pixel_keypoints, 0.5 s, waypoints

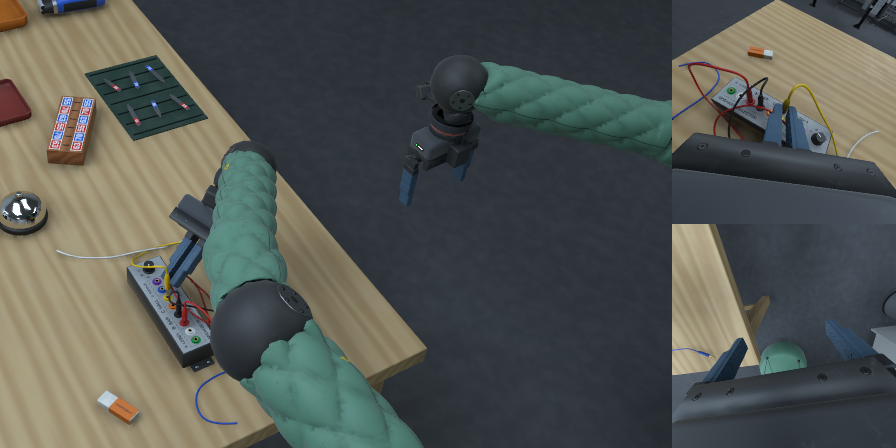R 162 -65 1593, -12 70 70, 79 -36 50, 110. L -254 82 1494, -55 82 -13, -80 -49 35, 7. Camera 1214, 12 -70 -70

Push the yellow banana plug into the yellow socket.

R610358500566461500623421500 L381486503332575502342585503
